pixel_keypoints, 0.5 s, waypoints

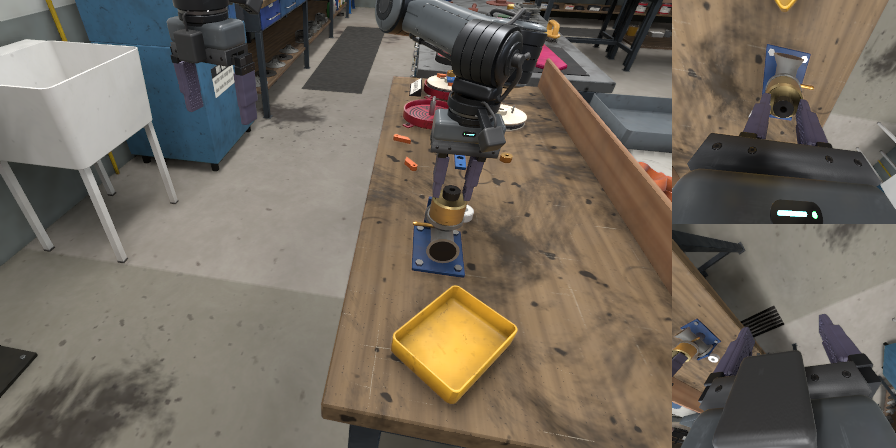R -178 -179 588, -1 78 63, -90 -28 33, 94. L 188 -57 620, -1 78 63, -98 -12 13, 37. Base. Camera 483, 1 -78 -63

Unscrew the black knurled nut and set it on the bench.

R369196501 L632342500607445496620447504 B500500500
